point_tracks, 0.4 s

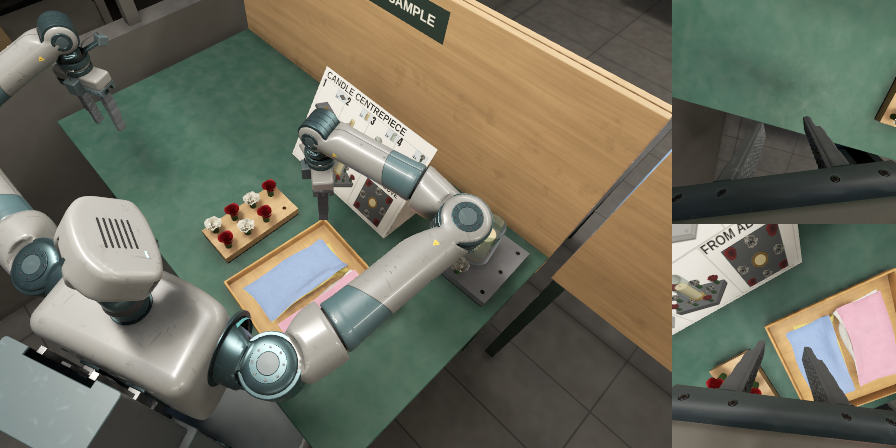R -34 -50 1117, 0 55 84, 9 83 -55, 60. L -602 -272 1166, -1 54 84, 92 33 -20, 61. Base. Camera 1078, 1 -54 -84
0: (320.3, 172.9, 1.016)
1: (320.3, 190.8, 1.139)
2: (322.7, 216.3, 1.095)
10: (87.2, 83.9, 1.065)
11: (120.8, 124.7, 1.158)
12: (95.7, 116.1, 1.174)
base: (0.000, 0.000, 0.000)

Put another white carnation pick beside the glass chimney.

0: (286.0, 165.3, 1.035)
1: (290.5, 183.5, 1.158)
2: (289.9, 208.4, 1.114)
10: (87.2, 83.9, 1.066)
11: (120.8, 124.7, 1.158)
12: (95.7, 116.1, 1.175)
